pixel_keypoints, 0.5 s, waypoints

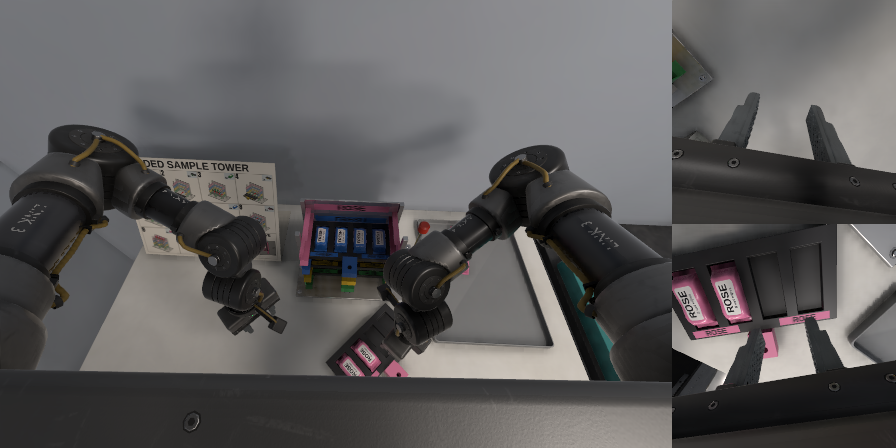R 143 271 647, -2 55 84, 70 -59 40, 43. L -176 220 647, 0 56 83, -74 56 -38, 51. Base. Head 1 56. Camera 772, 0 -56 -83

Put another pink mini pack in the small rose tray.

R635579561604614563624598545 L410614500
